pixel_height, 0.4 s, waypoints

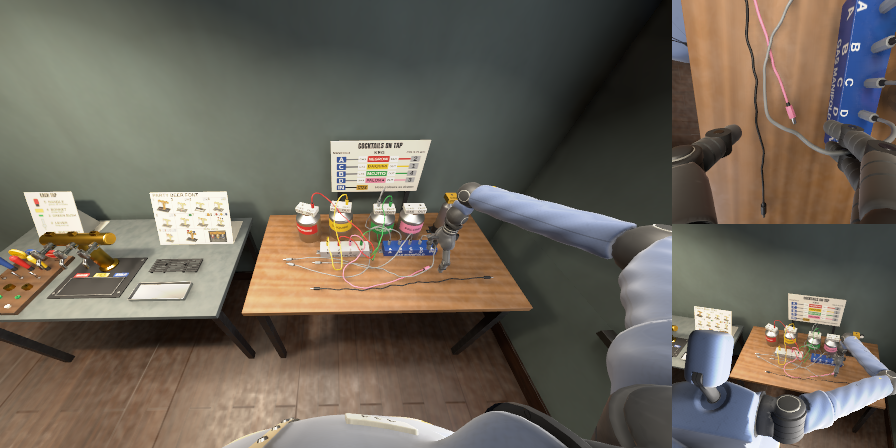R 467 848 648, 0 100 0, 0 0 100, 110, tips 0 -67 177, 15 61 178, -15 68 179. Base. Camera 971, 0 70 72, 100 1 0

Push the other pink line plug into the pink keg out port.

R435256123500500500504t500500500i500493500m500516498 B500500500
